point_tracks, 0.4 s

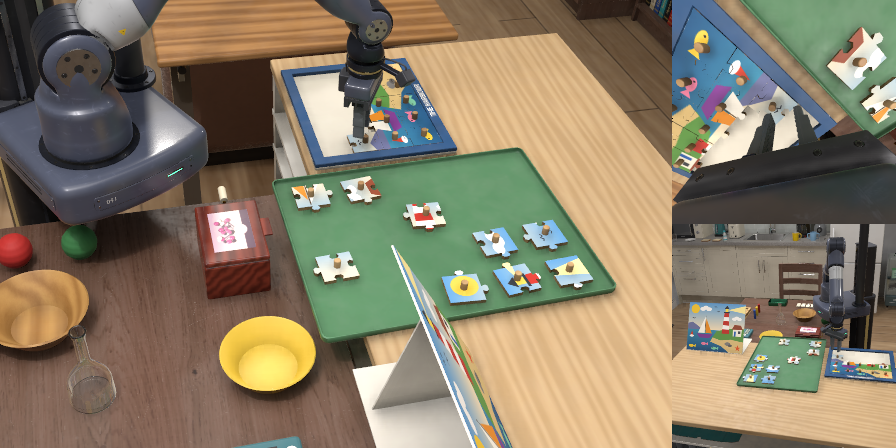R 48 -187 1642, -4 75 66, -28 63 -73, 30. Base. Camera 1011, 3 -75 -66
0: (363.9, 70.4, 1.562)
1: (363.6, 117.8, 1.660)
2: (356.9, 132.1, 1.624)
base: (0.000, 0.000, 0.000)

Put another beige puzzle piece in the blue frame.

0: (337.6, 90.8, 1.496)
1: (338.8, 138.9, 1.594)
2: (331.3, 154.2, 1.558)
